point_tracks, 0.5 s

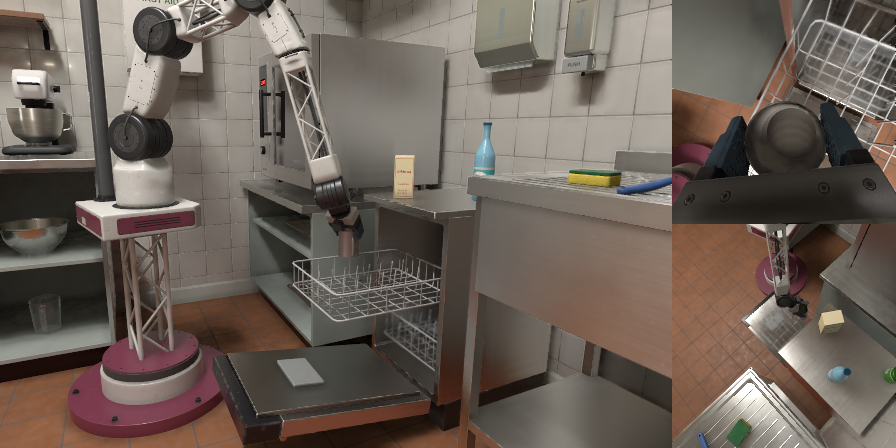R 46 25 1517, 30 64 71, 88 11 -47, 69. Camera 951, 1 -98 -20
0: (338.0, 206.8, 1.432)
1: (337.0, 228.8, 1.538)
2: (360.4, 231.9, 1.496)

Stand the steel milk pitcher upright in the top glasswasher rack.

0: (337.9, 218.2, 1.440)
1: (338.2, 239.5, 1.543)
2: (358.8, 242.5, 1.506)
